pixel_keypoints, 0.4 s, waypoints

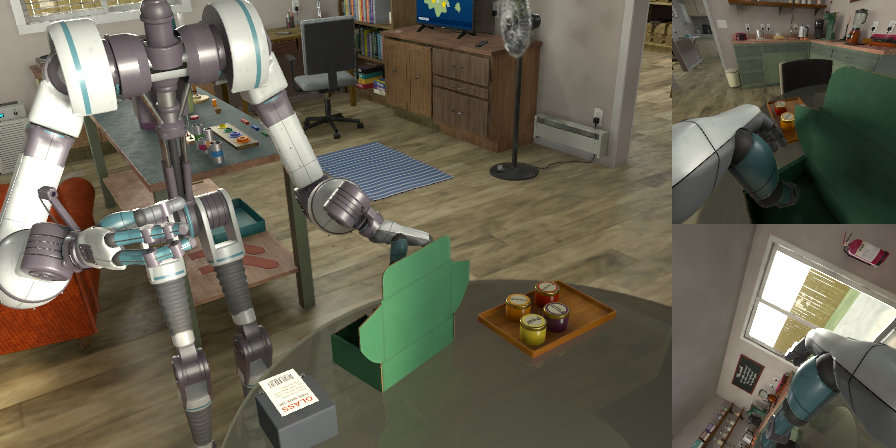R -247 -8 967, 93 -34 15, 27 34 -90, 119, tips 21 -14 152, 30 130 154, 6 130 155. L 199 136 1412, 29 96 -5, -89 25 -39, 68, tips 21 -14 153, 30 -102 155, 6 -102 155. Camera 881, -8 -90 -43

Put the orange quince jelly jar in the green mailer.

R265532500339471500343516500t500500500 L622508546637585531661561544t500500500i500500500m500500500
